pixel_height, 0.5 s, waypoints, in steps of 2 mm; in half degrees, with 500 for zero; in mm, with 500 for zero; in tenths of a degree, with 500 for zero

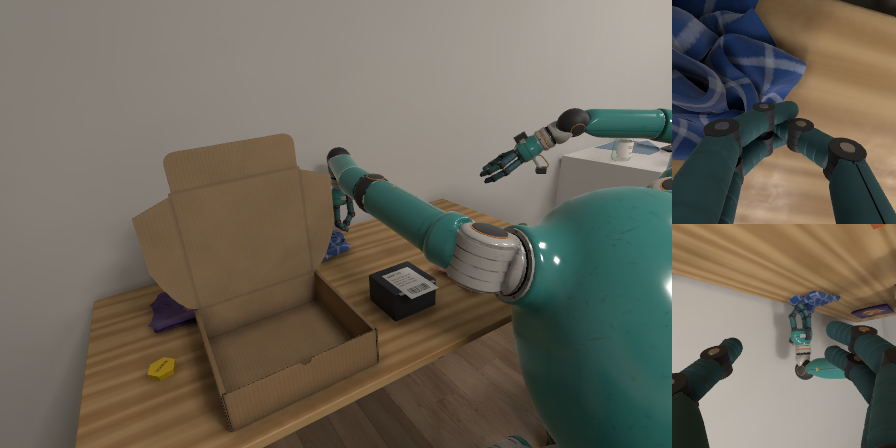R 409 329 1068, -78 56 28, -34 0 -94, 70, tips 0 -44 146, 12 43 146, -12 43 146. L -17 511 1169, -1 100 4, 80 -2 61, 0, tips 0 -3 142, 12 3 144, -12 2 144. Base. Camera 1362, -3 39 92, 100 9 0

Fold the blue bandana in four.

R487170517500500500501t500500500i500500500m500500500 L343226426500500500522t500526502i500475505m500475505
